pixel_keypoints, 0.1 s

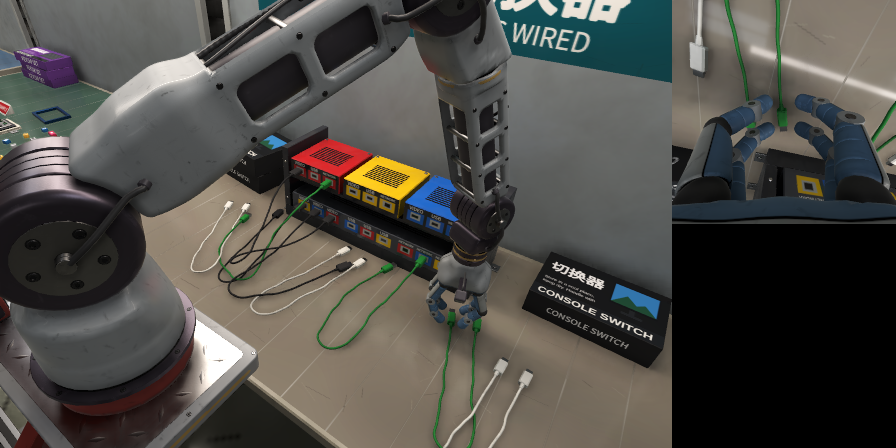R 232 176 831, -2 80 60, -95 -20 24, 24, tips 19 -20 147, 18 20 146, -18 20 147, -18 -20 147. Base. Camera 1481, 2 -80 -59

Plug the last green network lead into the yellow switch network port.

R627573507626643506605634506i500500499m500501500r500500500
